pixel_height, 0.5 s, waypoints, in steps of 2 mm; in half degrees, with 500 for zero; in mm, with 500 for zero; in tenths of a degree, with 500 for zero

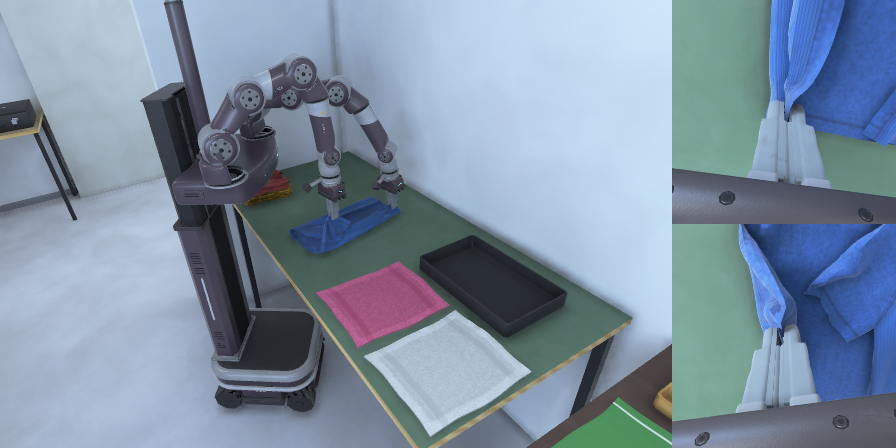R -63 732 1268, 0 100 0, -62 0 78, 3. L 161 802 1440, 9 99 7, -63 0 78, 3. Base. Camera 1629, -4 52 85, 100 7 0

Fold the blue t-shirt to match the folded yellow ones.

R323211443500500500497 L388202412500500500497 B500500500
